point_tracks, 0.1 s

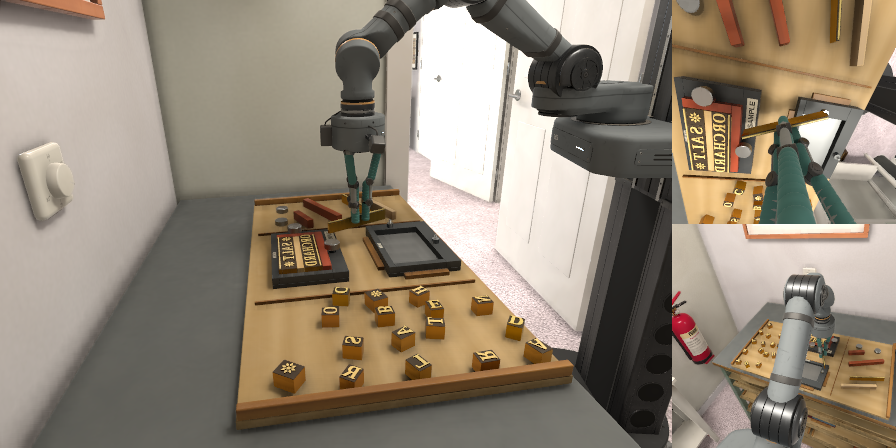R 46 -19 869, 3 93 37, 47 -34 82, 12. Base. Camera 1182, -3 -93 -37
0: (357.0, 155.2, 0.825)
1: (354.1, 216.2, 0.856)
2: (360.8, 211.1, 0.882)
base: (0.000, 0.000, 0.000)

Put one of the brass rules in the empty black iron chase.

0: (367.7, 157.3, 0.804)
1: (367.8, 219.6, 0.836)
2: (368.0, 214.4, 0.862)
